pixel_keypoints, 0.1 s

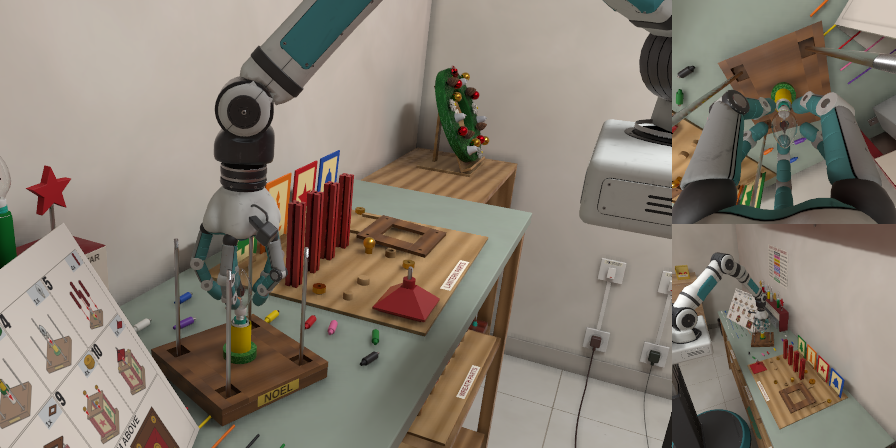R -131 90 886, -7 94 33, -87 -22 44, 42, tips 0 -29 146, 28 -9 147, 17 24 146, -17 23 146, -28 -9 147. Base. Camera 526, 6 -94 -34

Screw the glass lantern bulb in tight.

R407472500428598514381593485i500500500m500500500r500500500l501500499 B500500500
